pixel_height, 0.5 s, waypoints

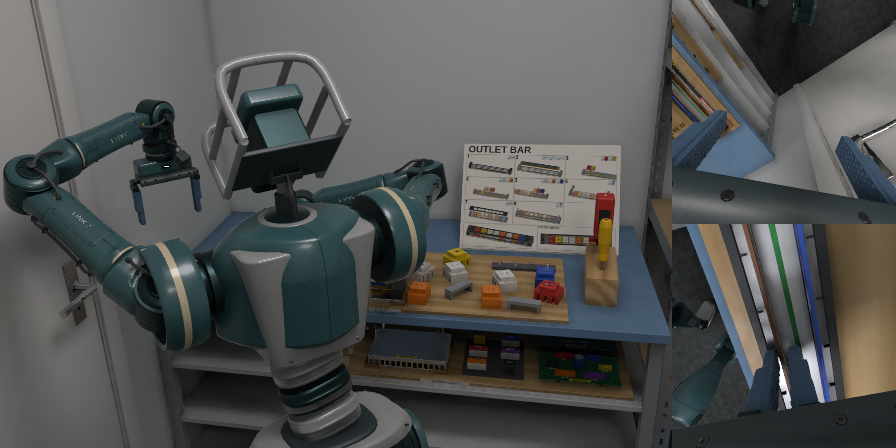R -117 795 1577, -1 100 -1, 24 1 97, 11. L -383 520 1401, 0 100 0, -87 0 -49, 110. Base. Camera 836, -2 38 93, 100 6 0

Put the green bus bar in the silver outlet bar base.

R307274060500500499498 L169211316 B500500500
